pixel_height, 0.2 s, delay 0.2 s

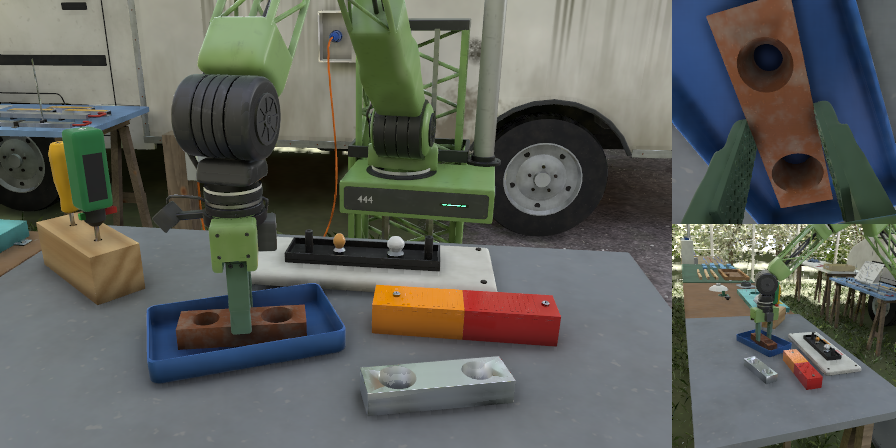R -114 356 622, 0 100 0, -10 0 99, 43. Base. Camera 383, 0 35 94, 100 1 0

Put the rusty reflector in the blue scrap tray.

R242319026500500500521 B500500500
